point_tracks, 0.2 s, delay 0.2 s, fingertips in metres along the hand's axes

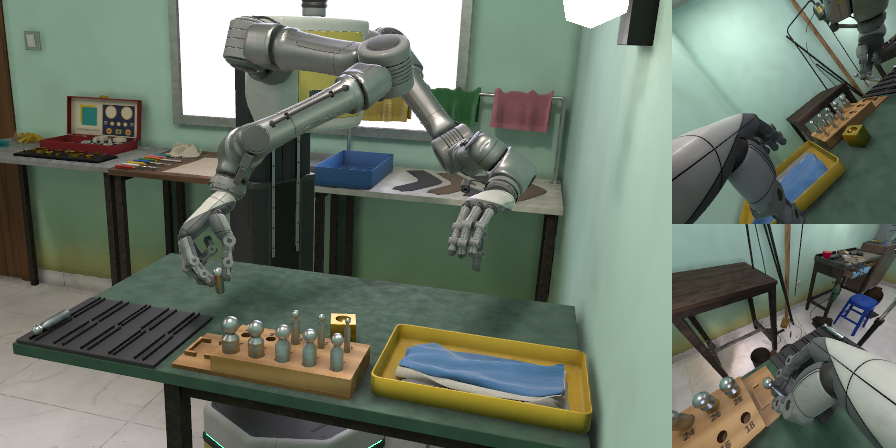R -204 89 1117, 32 94 -12, -93 30 -21, 9, tips 16 37 134, 27 62 135, 7 63 135, -11 47 60. L 234 58 1172, -28 95 -17, 43 28 86, 93, tips 10 4 133, 25 -106 136, 6 -106 136, -11 -107 132. Base. Camera 1303, 2 -96 -28
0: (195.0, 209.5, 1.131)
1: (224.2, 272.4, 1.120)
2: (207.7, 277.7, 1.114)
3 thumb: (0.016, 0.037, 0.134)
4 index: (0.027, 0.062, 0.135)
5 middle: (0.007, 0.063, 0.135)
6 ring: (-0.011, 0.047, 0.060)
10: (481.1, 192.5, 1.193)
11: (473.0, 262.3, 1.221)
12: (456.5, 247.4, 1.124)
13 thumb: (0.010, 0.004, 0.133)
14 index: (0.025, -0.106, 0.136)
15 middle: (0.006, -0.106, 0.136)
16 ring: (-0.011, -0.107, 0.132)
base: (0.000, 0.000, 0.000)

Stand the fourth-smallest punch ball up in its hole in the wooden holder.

0: (194.6, 218.3, 1.138)
1: (228.2, 275.9, 1.109)
2: (217.3, 280.2, 1.101)
3 thumb: (0.020, 0.068, 0.120)
4 index: (0.022, 0.045, 0.128)
5 middle: (0.006, 0.049, 0.127)
10: (481.0, 192.6, 1.193)
11: (473.0, 262.4, 1.221)
12: (456.5, 247.4, 1.124)
